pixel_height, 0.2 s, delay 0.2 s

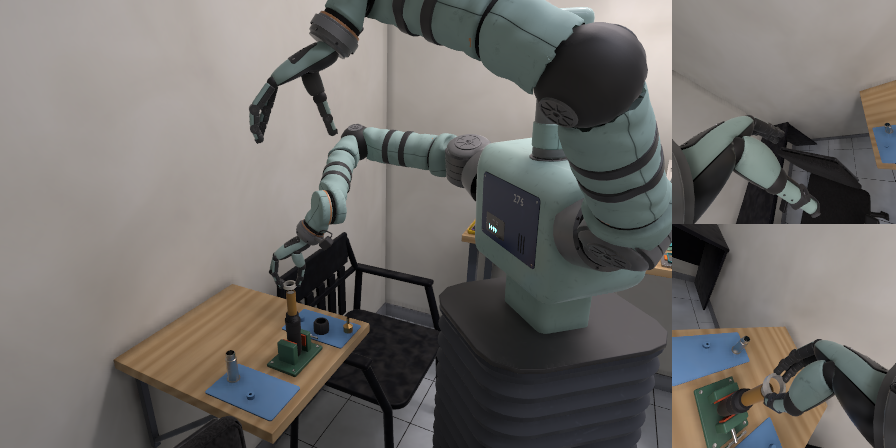R -124 510 944, 0 100 -1, -100 0 6, 24, tips 13 20 105, 21 56 106, 5 56 105. L -58 109 628, 0 100 0, 98 0 20, 81, tips 13 10 103, 18 -89 104, 3 -90 105. Base. Camera 722, -1 36 93, 100 3 0

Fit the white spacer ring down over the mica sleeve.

R288285199490500493485t500514497i499493498m500494497 L295130613 B500500500
